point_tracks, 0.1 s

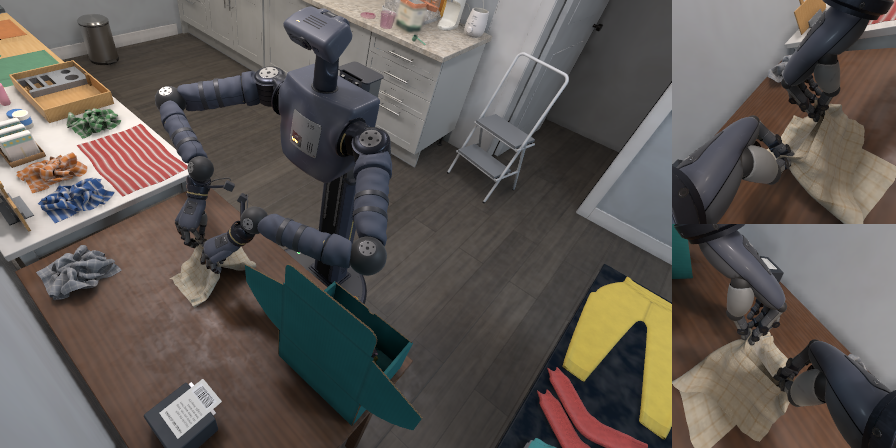R -412 52 1229, 2 73 68, -33 65 -68, 0, tips 12 49 121, 23 53 126, 4 61 123, -12 51 121, -28 52 109. L -345 108 1184, -14 59 79, 95 -13 27, 0, tips 13 -44 122, 22 -52 126, 4 -60 122, -13 -51 122, -28 -53 110. Base. Camera 1057, 11 -70 -71
0: (190.5, 210.5, 1.147)
1: (202.7, 237.6, 1.236)
2: (199.1, 242.0, 1.222)
3: (0.012, 0.049, 0.121)
4: (0.023, 0.053, 0.126)
5: (0.004, 0.061, 0.123)
6: (-0.012, 0.051, 0.121)
7: (-0.028, 0.052, 0.109)
10: (214.8, 236.4, 1.089)
11: (222.0, 258.9, 1.187)
12: (215.0, 260.0, 1.181)
13: (0.013, -0.044, 0.122)
14: (0.022, -0.052, 0.126)
15: (0.004, -0.060, 0.122)
16: (-0.013, -0.051, 0.122)
17: (-0.028, -0.053, 0.110)
base: (0.000, 0.000, 0.000)

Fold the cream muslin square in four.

0: (189.5, 207.3, 1.140)
1: (201.9, 234.8, 1.229)
2: (198.3, 239.2, 1.216)
3: (0.020, 0.078, 0.102)
4: (0.018, 0.025, 0.112)
5: (0.004, 0.056, 0.121)
10: (214.6, 233.6, 1.080)
11: (221.9, 256.5, 1.178)
12: (214.8, 257.6, 1.172)
13: (0.020, -0.078, 0.101)
14: (0.017, -0.025, 0.112)
15: (0.004, -0.058, 0.121)
16: (-0.012, -0.051, 0.122)
17: (-0.028, -0.054, 0.110)
